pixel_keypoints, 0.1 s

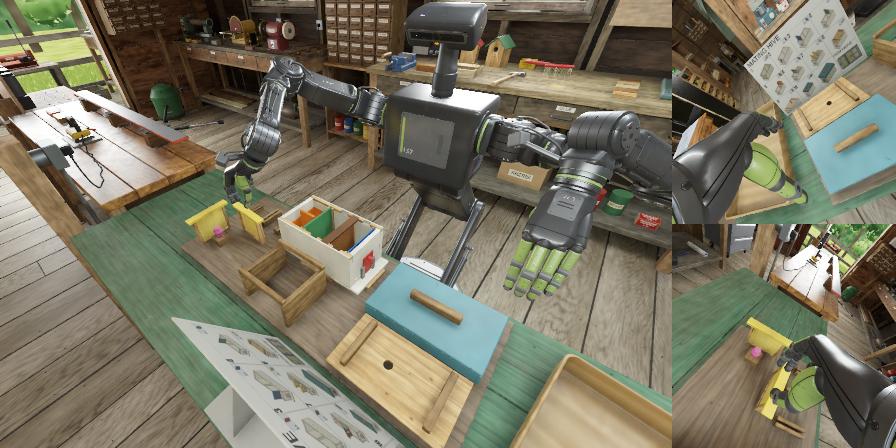R -267 -65 851, -5 84 54, -78 -37 51, 34, tips 15 23 124, 24 72 126, 7 71 125, -10 40 66, -21 39 60. L 319 68 516, 5 77 64, 64 -51 57, 96, tips 15 12 123, 21 -106 124, 4 -106 125, -13 -107 122, -28 -104 102. Base. Camera 646, -4 -77 -63

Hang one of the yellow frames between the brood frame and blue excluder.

R381405527392469528383460522t500500500i500500500m500500500l500500500 L714473500 B500500500
